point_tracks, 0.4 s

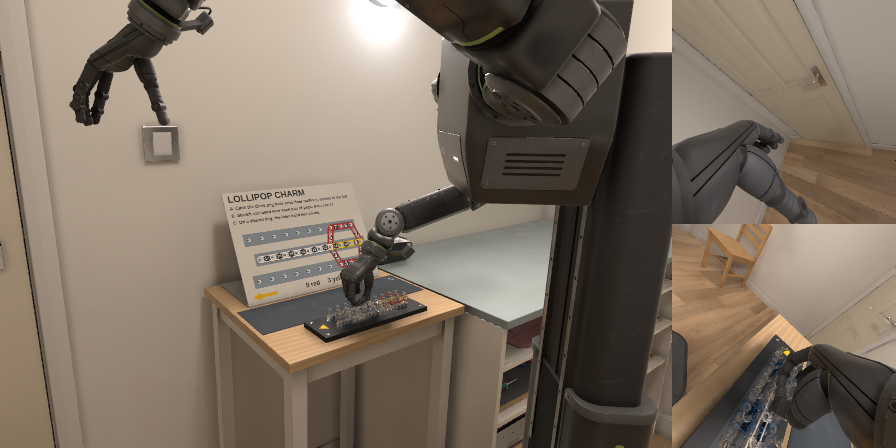R 51 187 1061, -1 97 23, -82 12 -56, 0, tips 17 35 91, 20 44 93, 6 38 53, -9 36 47, -19 35 43. L -281 -144 618, -1 97 23, 100 3 -7, 81, tips 13 10 103, 18 -89 104, 3 -89 105, -11 -90 102, -24 -88 86. Base. Camera 466, 1 -97 -23
0: (358.2, 254.2, 1.034)
1: (360.4, 302.9, 1.067)
2: (353.6, 304.8, 1.056)
3: (0.017, 0.035, 0.091)
4: (0.020, 0.044, 0.093)
5: (0.006, 0.038, 0.053)
6: (-0.009, 0.036, 0.047)
7: (-0.019, 0.035, 0.043)
10: (117.7, 20.8, 0.591)
11: (162.6, 116.8, 0.615)
12: (90.7, 116.1, 0.622)
13: (0.013, 0.010, 0.103)
14: (0.018, -0.089, 0.104)
15: (0.003, -0.089, 0.105)
16: (-0.011, -0.090, 0.102)
17: (-0.024, -0.088, 0.086)
base: (0.000, 0.000, 0.000)

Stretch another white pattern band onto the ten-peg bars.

0: (355.5, 252.5, 1.041)
1: (358.3, 301.1, 1.073)
2: (350.6, 302.5, 1.065)
3: (0.016, 0.043, 0.087)
4: (0.017, 0.036, 0.088)
7: (-0.019, 0.035, 0.042)
10: (117.9, 20.9, 0.592)
11: (162.7, 116.8, 0.615)
12: (90.9, 116.0, 0.623)
